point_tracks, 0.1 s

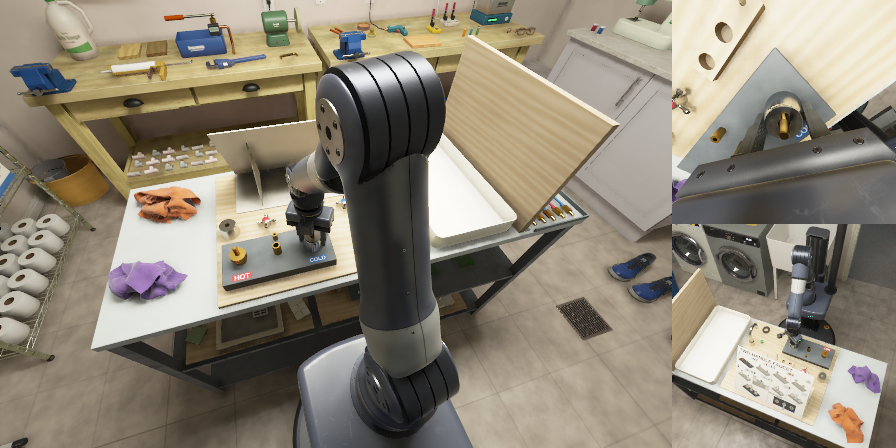R -63 41 750, 0 62 79, 97 18 -14, 50. Base. Head -17 52. Camera 682, 0 -62 -79
0: (308.5, 209.1, 0.655)
1: (299.6, 235.5, 0.755)
2: (324.4, 240.3, 0.745)
base: (0.000, 0.000, 0.000)
head: (-0.300, 0.903)

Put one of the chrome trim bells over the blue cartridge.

0: (308.5, 209.2, 0.655)
1: (300.4, 235.7, 0.754)
2: (323.4, 240.2, 0.745)
base: (0.000, 0.000, 0.001)
